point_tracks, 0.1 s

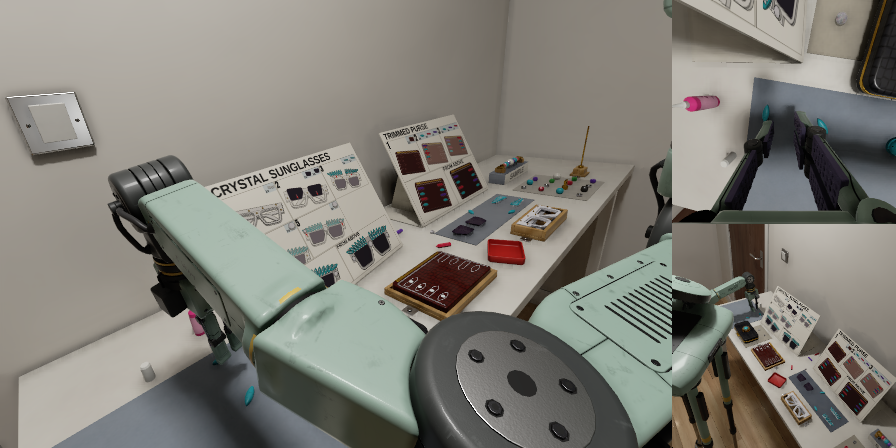R -172 172 489, 10 84 54, 79 26 -55, 26. Base. Camera 401, -10 -92 -39
0: (193.3, 278.3, 0.424)
1: (210.8, 331.4, 0.501)
2: (229.1, 345.4, 0.476)
base: (0.000, 0.000, 0.000)

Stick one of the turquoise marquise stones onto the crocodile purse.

0: (192.7, 269.2, 0.473)
1: (207.5, 326.7, 0.538)
2: (219.3, 340.3, 0.506)
